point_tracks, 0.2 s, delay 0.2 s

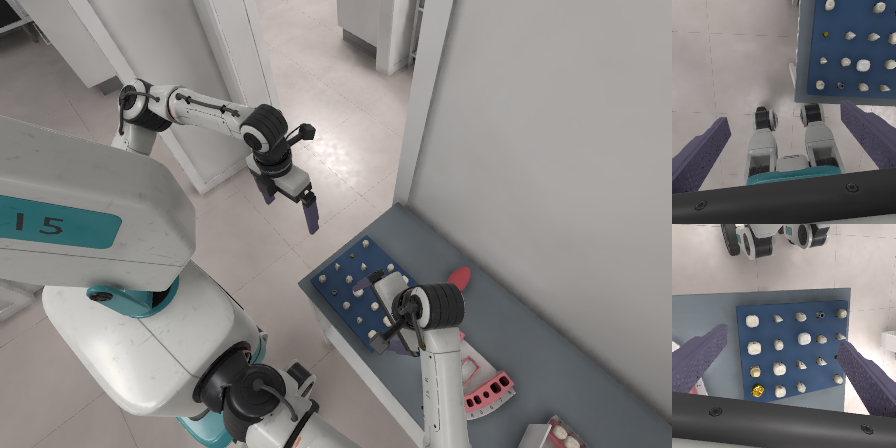R 85 197 711, -23 31 92, -49 -86 17, 128. L -105 -26 772, 5 51 86, 78 51 -35, 128. Base. Camera 1786, -5 -51 -86
0: (396.9, 310.8, 0.600)
1: (392.4, 346.4, 0.698)
2: (357.2, 284.2, 0.723)
10: (279.9, 179.6, 0.669)
11: (314.2, 228.0, 0.745)
12: (267.4, 196.4, 0.798)
base: (0.000, 0.000, 0.000)

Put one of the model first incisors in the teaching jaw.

0: (378.6, 281.8, 0.634)
1: (379.1, 323.5, 0.724)
2: (344.7, 265.3, 0.760)
10: (279.7, 179.3, 0.668)
11: (314.1, 227.9, 0.745)
12: (267.3, 196.3, 0.797)
